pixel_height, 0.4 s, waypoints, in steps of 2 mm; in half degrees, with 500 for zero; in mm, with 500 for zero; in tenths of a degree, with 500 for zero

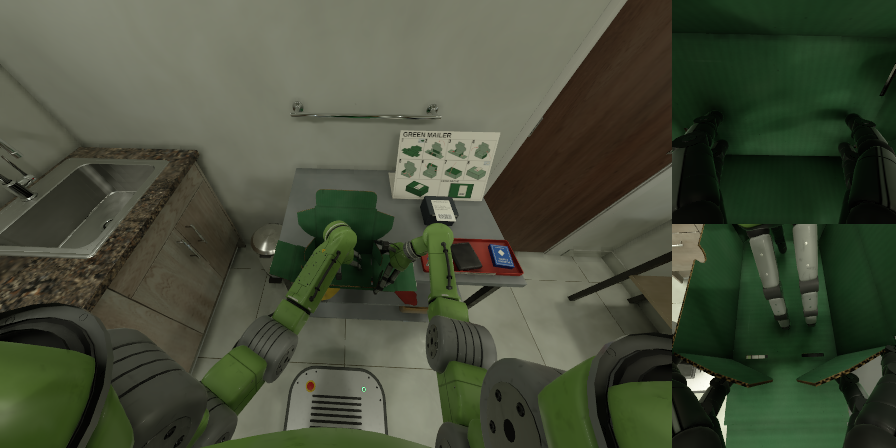R 142 740 376, -60 80 4, 8 0 100, 126, tips 18 -101 127, 18 99 131, -18 60 147, -18 -59 146. L 14 758 405, 2 98 22, -100 0 7, 126, tips 19 75 146, 18 -74 146, -18 -74 147, -18 74 147. Base. Camera 1577, 0 79 61, 100 0 0

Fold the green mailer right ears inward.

R373266416500499503500t500500500i500498501m500500500r500501500 L338264401500500500492t502478505i500535507m500500500r500500500 B500500500
